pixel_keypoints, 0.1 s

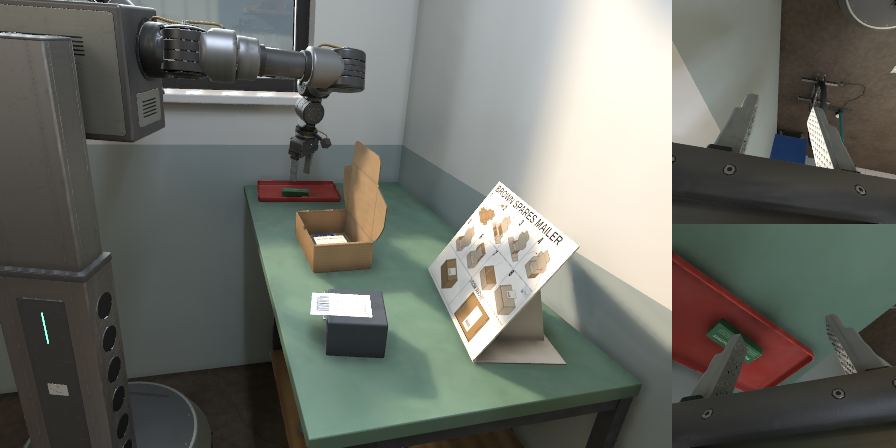R -117 -164 1505, -17 87 47, -44 36 -83, 78. L -654 -312 1379, -48 80 37, 10 46 -88, 50. Base. Camera 1407, 6 -92 -38

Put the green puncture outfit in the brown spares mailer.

R468366538467411533457422537 L293287500277347500284338500 B500500500
